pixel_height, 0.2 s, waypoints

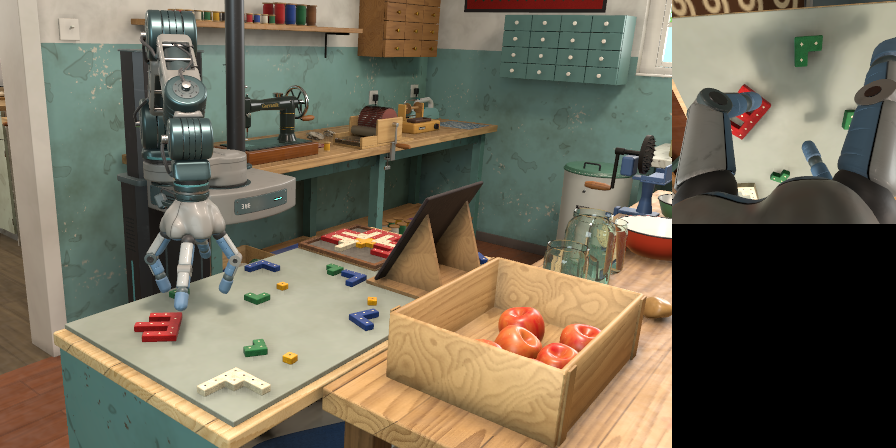R -239 434 1076, 0 100 0, 100 0 3, 84, tips 0 -52 157, 124 0 138, 0 52 158, -124 0 138. Base. Camera 507, 1 28 96, 100 -3 0

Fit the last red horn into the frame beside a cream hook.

R171294065500494501499t500501500i500500500m500500500r500500500 B500500500
